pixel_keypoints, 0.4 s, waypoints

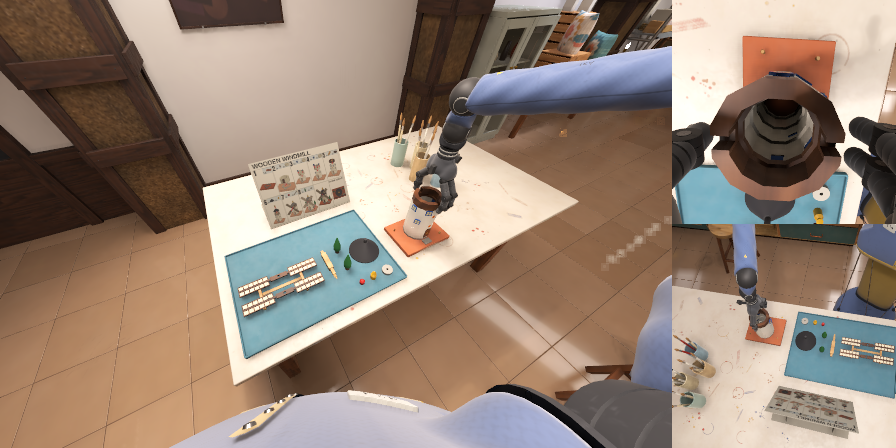R 361 -104 862, 1 67 74, 44 66 -60, 122, tips 0 -76 177, 15 68 178, -15 69 178. Base. Head -3 47. Camera 784, 0 -68 -74

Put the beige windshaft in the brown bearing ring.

R604415490580439495608473485t500503500i500503500m500503500 B500501500 E501500
